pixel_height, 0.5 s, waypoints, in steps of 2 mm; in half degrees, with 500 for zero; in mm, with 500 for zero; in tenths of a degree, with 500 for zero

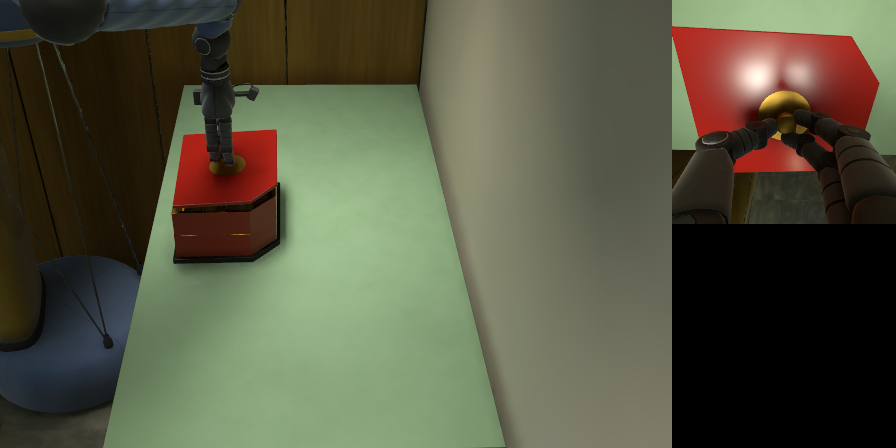R -227 960 1447, 2 100 -3, 3 -3 -100, 10, tips 0 -19 175, 15 20 178, -15 7 177. Base. Camera 1955, 1 62 78, 100 -2 0

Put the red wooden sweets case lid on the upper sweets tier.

R221158490500500501490t500528486i500469485m500493498 B500500500
